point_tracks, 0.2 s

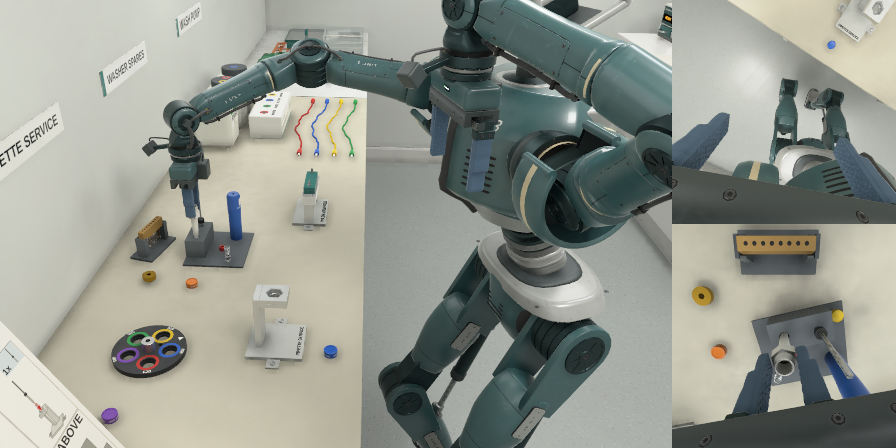R -316 -35 1333, -1 87 49, 5 -49 87, 27. L 162 -82 819, -1 87 50, -25 -48 84, 110. Base. Camera 752, 1 -87 -49
0: (185.4, 156.8, 1.273)
1: (188.9, 212.1, 1.312)
2: (194.3, 202.2, 1.353)
10: (464.6, 75.0, 0.760)
11: (435.8, 144.6, 0.874)
12: (476.0, 182.9, 0.765)
base: (0.000, 0.000, 0.000)

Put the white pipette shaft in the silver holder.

0: (185.4, 156.6, 1.273)
1: (189.3, 211.2, 1.315)
2: (193.9, 202.7, 1.350)
